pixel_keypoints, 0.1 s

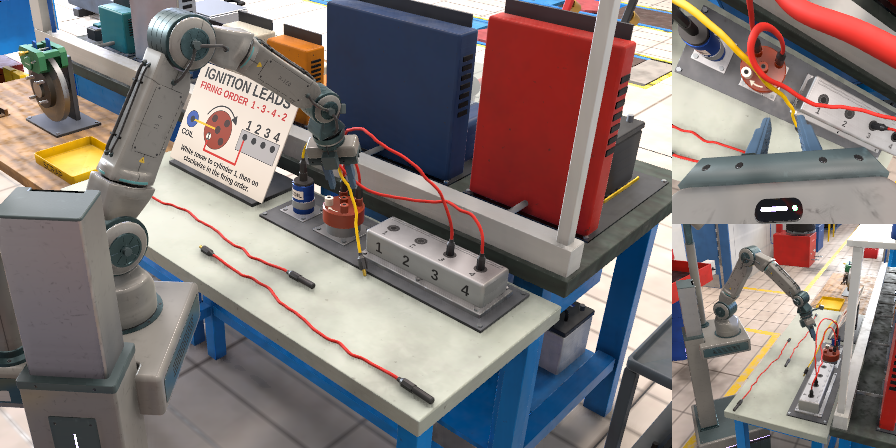R 15 -95 1751, 21 70 68, 96 -2 -28, 36. Base. Camera 983, 1 -87 -49

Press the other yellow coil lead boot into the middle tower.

R511395491504461486528458493 B500500500
